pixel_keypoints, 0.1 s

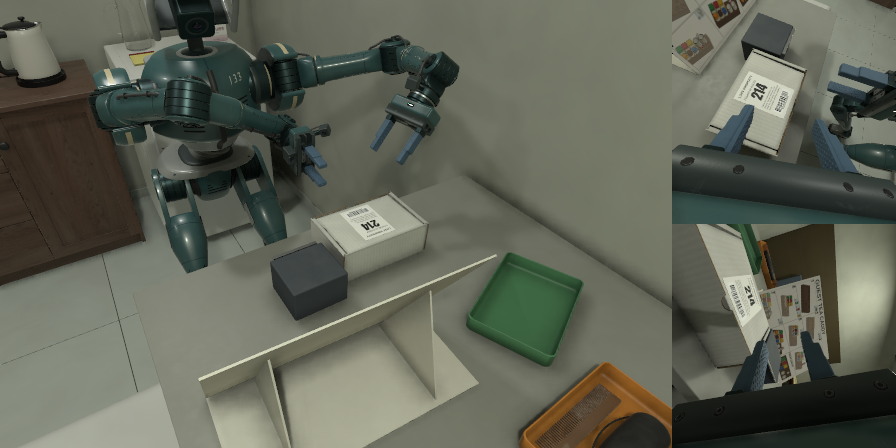R -35 -117 1007, 49 61 -62, 5 -73 -68, 40. L 116 -160 976, -54 84 7, -64 -46 61, 70. Base. Camera 681, 0 -79 -62

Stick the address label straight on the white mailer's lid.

done
